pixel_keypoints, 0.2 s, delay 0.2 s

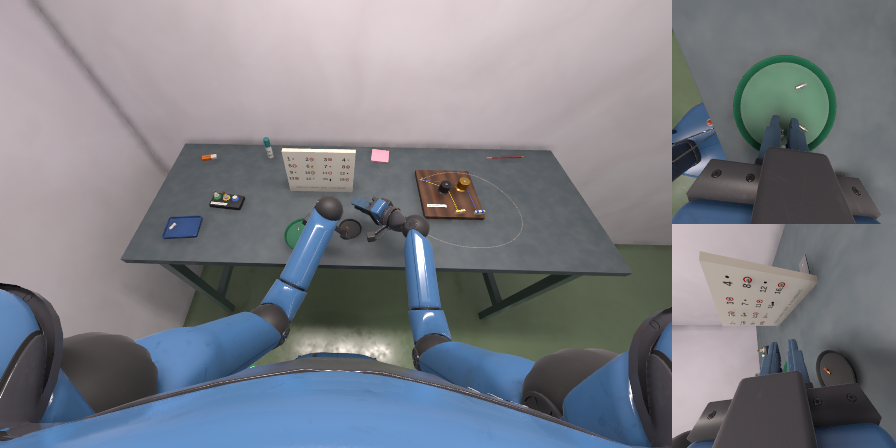R 74 -68 835, -66 -36 66, 47 50 73, 14. L -88 43 857, -31 37 88, 50 -72 48, 14. Camera 759, 0 -55 -83

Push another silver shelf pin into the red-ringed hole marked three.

L482498500475514496472520504
